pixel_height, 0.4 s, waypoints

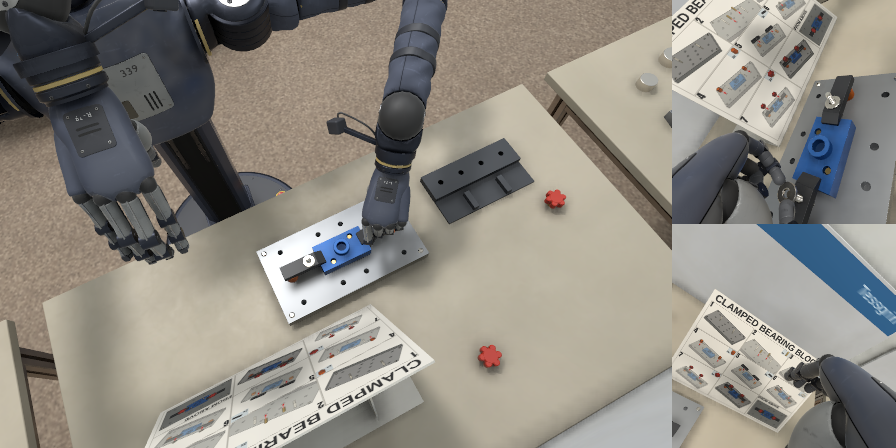R -213 421 222, 0 100 0, 36 0 -93, 96, tips 15 -12 123, 21 106 124, 4 106 125, -13 107 122, -28 104 102. L 35 745 330, 0 100 0, 24 0 97, 8, tips 17 -30 107, 18 -62 108, 6 -45 65, -10 -42 57, -22 -41 52. Base. Camera 825, -5 91 41, 100 5 0

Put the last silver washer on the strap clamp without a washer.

R163200403 L374227072500500500492t500497498i501506497m500500500r500500500l501501501 B500500500
